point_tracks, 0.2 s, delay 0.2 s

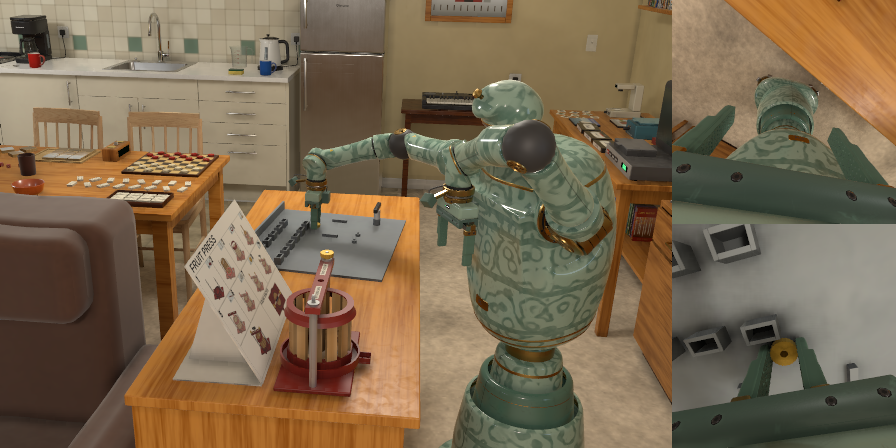R -67 -1 2327, -3 94 34, 22 -33 92, 29. L 266 59 1595, -1 94 35, -31 -33 89, 110. Base. Camera 832, 2 -94 -35
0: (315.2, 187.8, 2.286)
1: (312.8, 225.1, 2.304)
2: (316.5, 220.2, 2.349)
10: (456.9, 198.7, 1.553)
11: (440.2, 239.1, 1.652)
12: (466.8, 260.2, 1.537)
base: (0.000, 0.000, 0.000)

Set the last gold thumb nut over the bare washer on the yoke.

0: (315.4, 181.9, 2.279)
1: (314.0, 217.9, 2.310)
2: (315.6, 215.9, 2.329)
10: (456.8, 198.8, 1.553)
11: (440.1, 239.1, 1.653)
12: (466.7, 260.2, 1.537)
